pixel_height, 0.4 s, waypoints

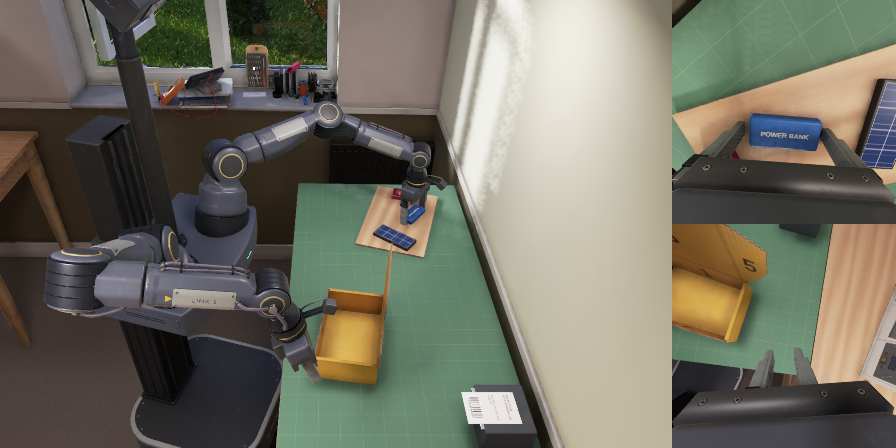R -26 882 636, 34 94 -5, 25 -14 -96, 28. L 285 1056 1399, 2 100 -1, -62 0 -79, 110. Base. Camera 1078, 1 62 78, 100 -2 0

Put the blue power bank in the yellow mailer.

L412212022500500500470 B500500500
